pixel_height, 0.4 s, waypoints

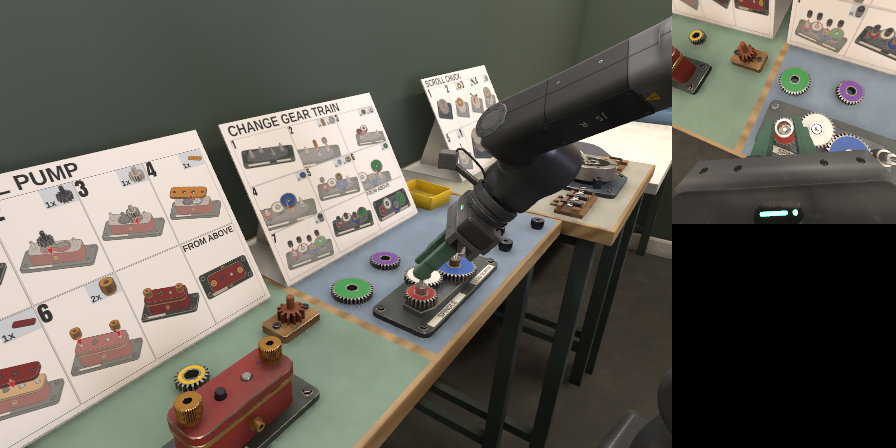R 129 355 617, -60 79 15, 24 0 97, 26. Camera 442, 0 42 91, 100 1 0

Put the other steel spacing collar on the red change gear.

R422277065500501500475
